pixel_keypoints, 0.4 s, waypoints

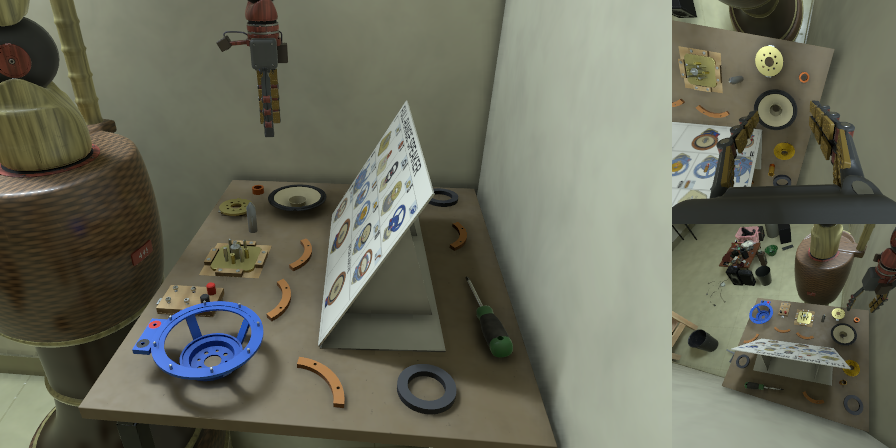R -145 -223 1088, 0 87 49, -9 -49 87, 83. Camera 539, -1 -87 -49

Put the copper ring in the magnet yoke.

R412343597423422617412410571
